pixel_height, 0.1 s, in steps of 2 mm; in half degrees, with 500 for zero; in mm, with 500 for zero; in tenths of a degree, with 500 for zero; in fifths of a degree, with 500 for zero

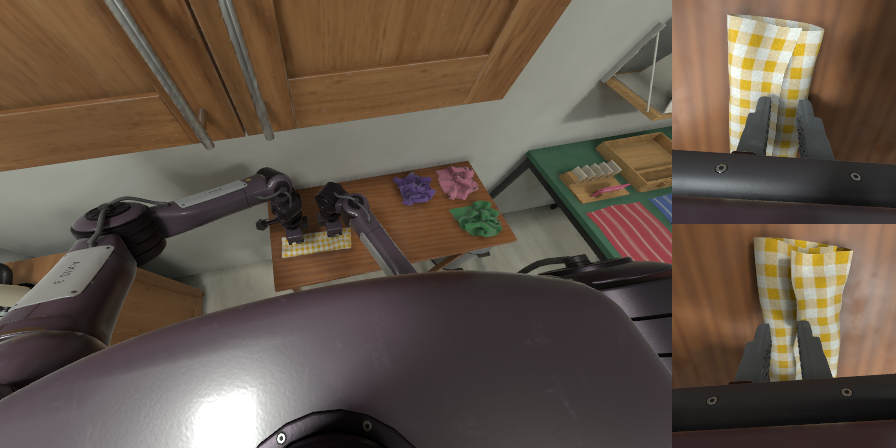R -14 717 336, 0 100 0, 20 0 -98, 22. L -131 719 312, 0 100 0, -20 0 98, 22. Base. Head -12 63. Camera 1528, 0 89 45, 100 0 0

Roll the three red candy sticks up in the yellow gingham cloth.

R331230403 L297235402 B500500500 E500500
